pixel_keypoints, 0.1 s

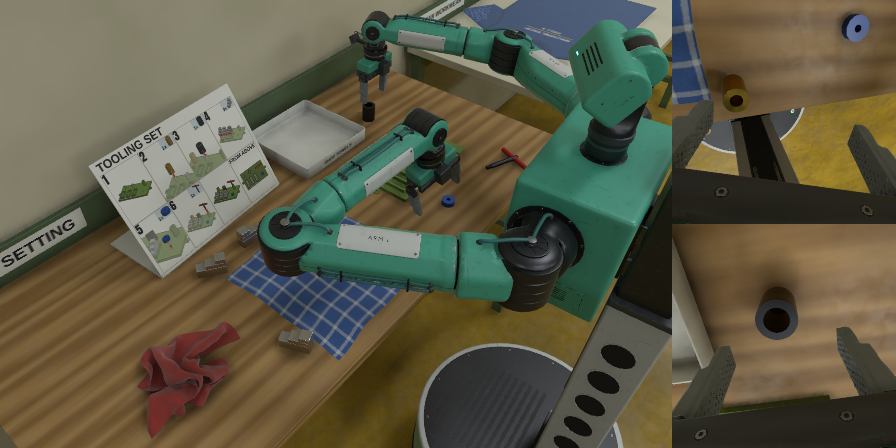R 113 -398 1754, 0 72 69, 64 -54 55, 83. L 230 -69 1320, 25 58 78, 75 -62 22, 110. Base. Camera 1023, -1 -72 -69

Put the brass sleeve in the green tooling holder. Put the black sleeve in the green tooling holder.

R538249500526314500546293500 L599405503623438504582485498 B500500500
